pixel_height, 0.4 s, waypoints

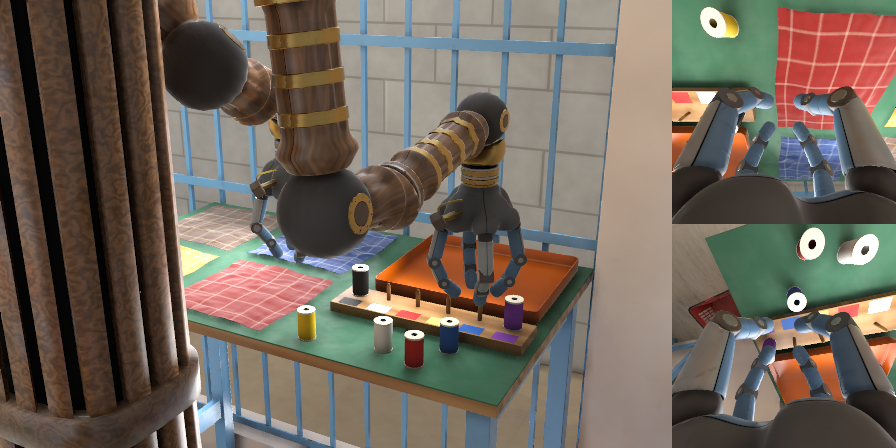R 220 528 1177, 0 100 0, -2 0 100, 48, tips 0 -33 179, 34 0 179, 0 34 179, -34 0 179. L -88 523 1366, 0 100 0, -97 0 -25, 47, tips 0 33 178, 33 0 179, 0 -33 179, -34 0 179. Base. Camera 618, -1 33 94, 100 2 0

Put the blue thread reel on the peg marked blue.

R449307059500514501500t500500500i500500500m500500500r500500500 L220245094500500501501t500500500i500500500m500500500r500500500 B500500500
